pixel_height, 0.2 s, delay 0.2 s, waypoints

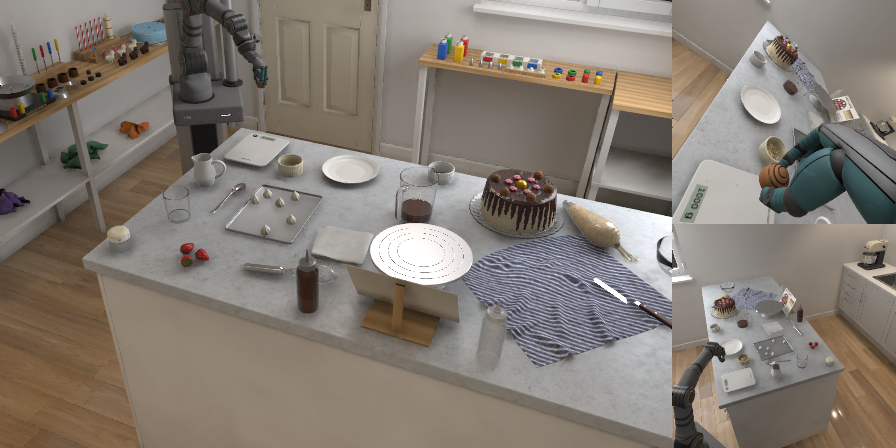R -258 915 2209, 0 100 0, 68 0 -74, 14, tips 13 21 104, 12 56 105, 5 37 54. Base. Camera 1162, 1 57 82, 100 -1 0

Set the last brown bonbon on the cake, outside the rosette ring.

R260082248500501500486t500506499i501493499m500499500 B466562449
